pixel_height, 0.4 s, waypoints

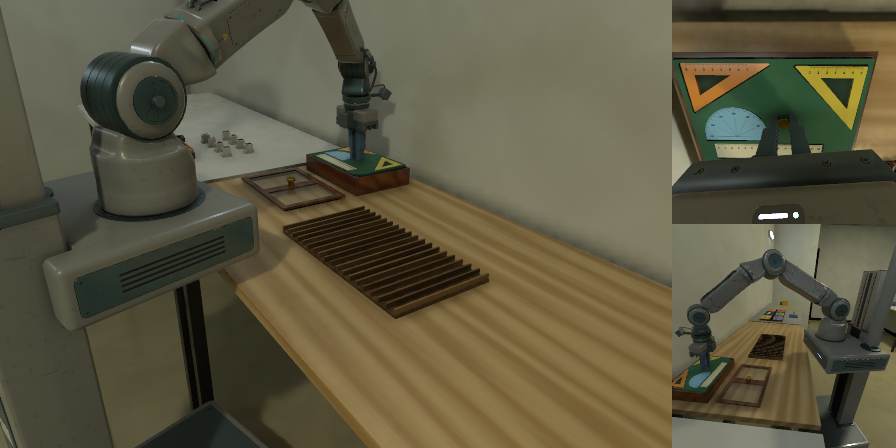R 55 373 1273, 3 100 0, 60 -1 -80, 14. Base. Camera 437, 0 41 91, 100 0 0

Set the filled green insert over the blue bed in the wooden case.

R356158053500500503494 B500500500
